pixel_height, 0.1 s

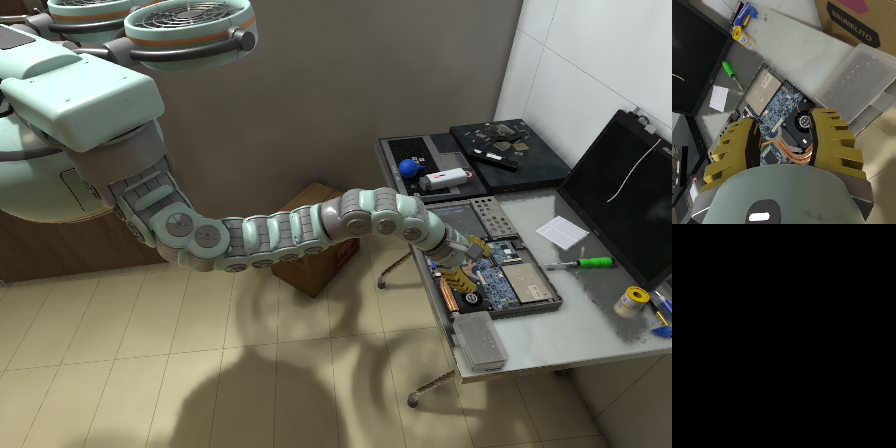R 235 586 477, 71 70 -5, -47 42 -77, 52. Camera 707, -4 69 73, 100 6 0

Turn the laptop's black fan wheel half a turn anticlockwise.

R467259146500500500536
